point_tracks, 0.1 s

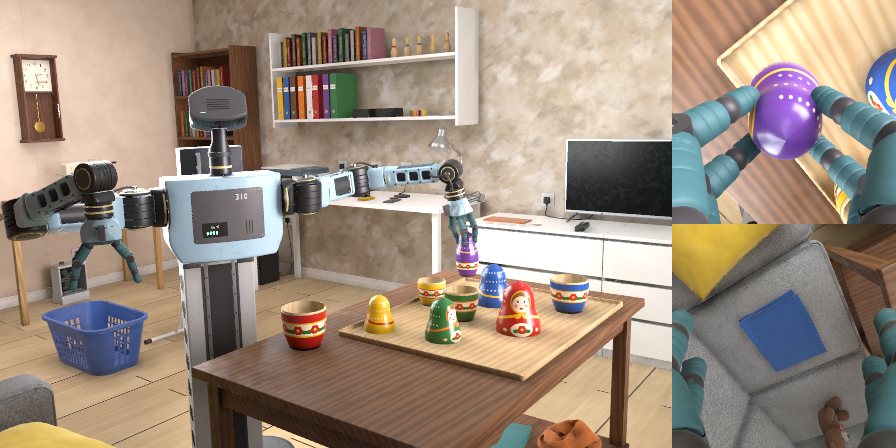R -501 118 1448, 3 99 17, 93 -9 36, 112, tips 19 -66 131, 19 66 131, -19 66 131, -19 -66 131. L 408 47 2097, 25 94 21, 23 15 -96, 31, tips 19 24 130, 19 -23 130, -19 -22 130, -19 23 130. Base. Camera 1339, -3 -99 -17
0: (99.1, 223.1, 1.428)
1: (71.7, 281.3, 1.424)
2: (135.6, 273.9, 1.472)
3: (0.019, -0.066, 0.131)
4: (0.019, 0.066, 0.131)
5: (-0.019, 0.066, 0.131)
6: (-0.019, -0.066, 0.131)
10: (456.5, 201.5, 2.072)
11: (468.2, 239.3, 2.072)
12: (461.5, 236.5, 2.122)
13: (0.019, 0.024, 0.130)
14: (0.019, -0.023, 0.130)
15: (-0.019, -0.022, 0.130)
16: (-0.019, 0.023, 0.130)
base: (0.000, 0.000, 0.000)

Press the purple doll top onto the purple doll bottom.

0: (99.0, 223.3, 1.428)
1: (71.6, 281.5, 1.424)
2: (135.5, 274.1, 1.472)
10: (444.1, 194.5, 2.023)
11: (454.9, 232.8, 2.030)
12: (450.3, 230.9, 2.065)
13: (0.018, 0.014, 0.127)
14: (0.020, -0.008, 0.125)
15: (-0.018, -0.007, 0.125)
16: (-0.018, 0.008, 0.125)
